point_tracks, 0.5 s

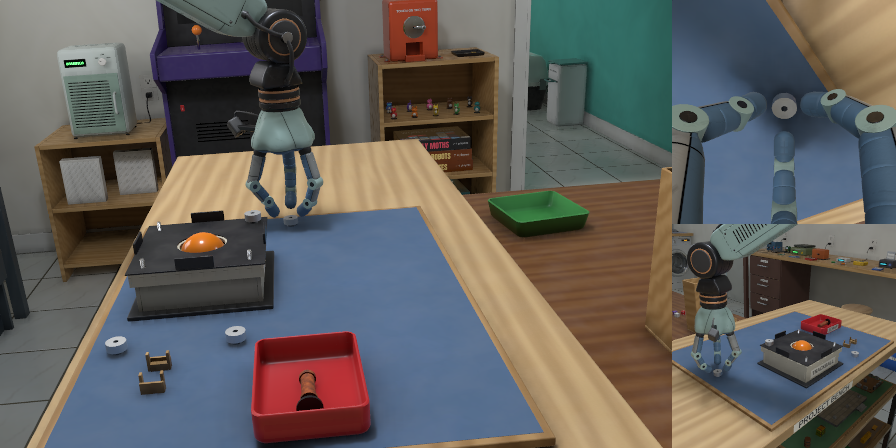R -72 -29 1082, 6 94 35, 89 -21 41, 31, tips 0 -24 147, 21 12 146, -21 12 146. Base. Camera 388, -6 -94 -35
0: (281.1, 126.4, 1.040)
1: (272.3, 207.1, 1.071)
2: (303.1, 200.4, 1.092)
3: (0.000, -0.024, 0.147)
4: (0.021, 0.012, 0.146)
5: (-0.021, 0.012, 0.146)
base: (0.000, 0.000, 0.000)

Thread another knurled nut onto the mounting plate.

0: (282.1, 137.0, 1.045)
1: (274.0, 216.7, 1.077)
2: (303.3, 210.2, 1.097)
3: (0.000, -0.021, 0.147)
4: (0.018, 0.011, 0.146)
5: (-0.018, 0.010, 0.147)
